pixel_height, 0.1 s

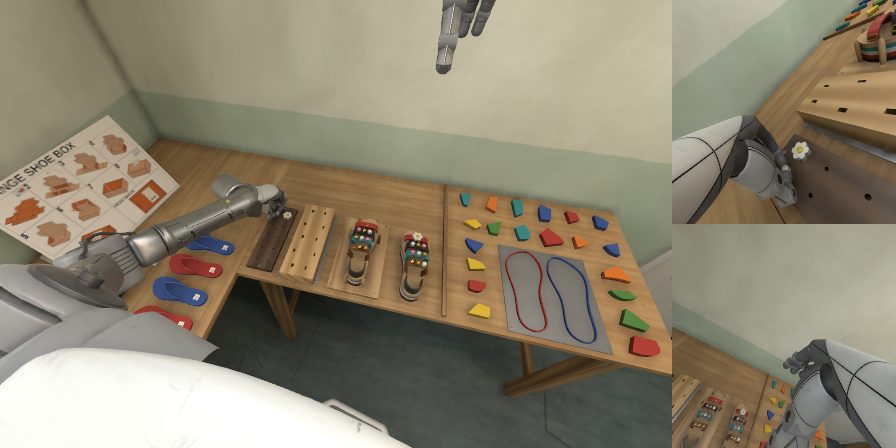R 139 140 399, 0 100 0, 41 0 91, 104, tips 9 -10 133, 25 112 135, 7 113 135, -11 113 131. L -203 754 637, 3 100 5, -61 6 -79, 0, tips 18 -40 122, 19 -63 123, 7 -47 77, -11 -43 69. Base. Head 24 52. Camera 762, 0 79 62, 100 0 0

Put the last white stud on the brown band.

R448040623 L275208028t500493498i501506497m500500497r500500498
